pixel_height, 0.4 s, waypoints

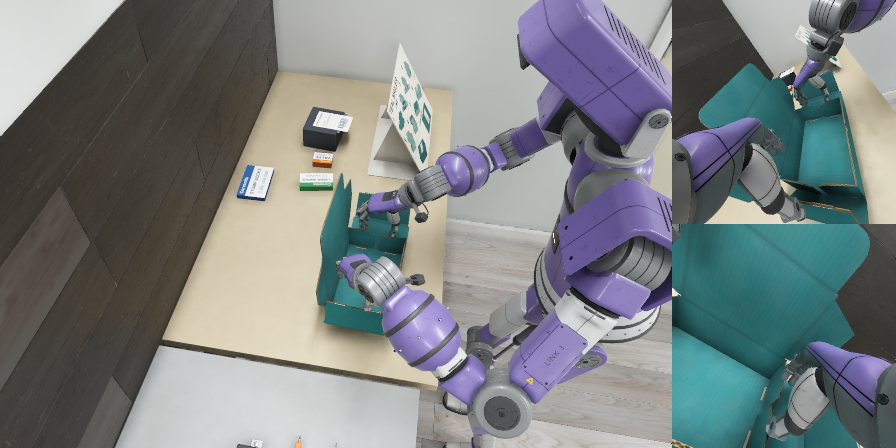R 126 1060 894, -4 100 1, -95 -4 31, 58, tips 15 11 125, 21 83 126, 4 83 125, -12 84 122. L 66 976 648, -2 100 3, 33 3 -94, 77, tips 15 -2 125, 21 -94 126, 4 -96 125, -12 -97 122. Base. Camera 1147, 1 76 65, 100 -1 0

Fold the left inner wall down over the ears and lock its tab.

R378230078500500499501t502498500i501499500m500500500r500500500 L352312170513475507474t500488500i500514499m500517500r500518500 B500500500
